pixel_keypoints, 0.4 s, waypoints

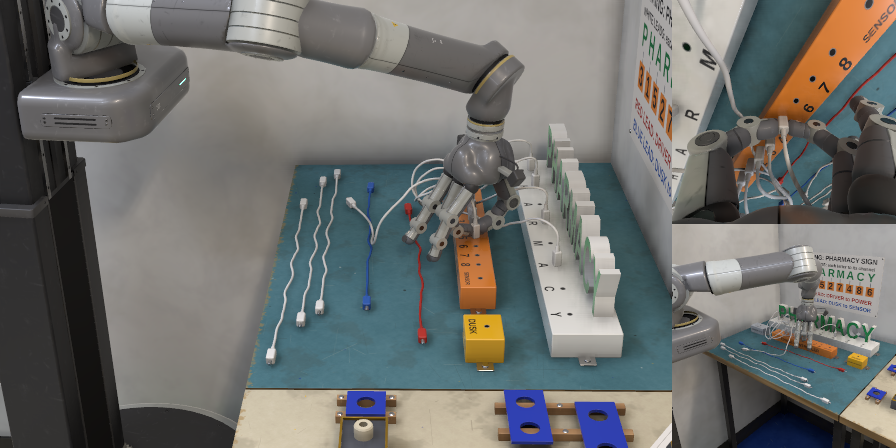R 229 14 1810, -4 89 45, -89 17 -42, 6, tips 0 -17 157, 30 94 176, 0 12 160, -30 105 172. Base. Camera 1660, -3 -90 -44

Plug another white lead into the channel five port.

R643412500645507501626513498t500494501i500523487m500508500r500516487 B500500500
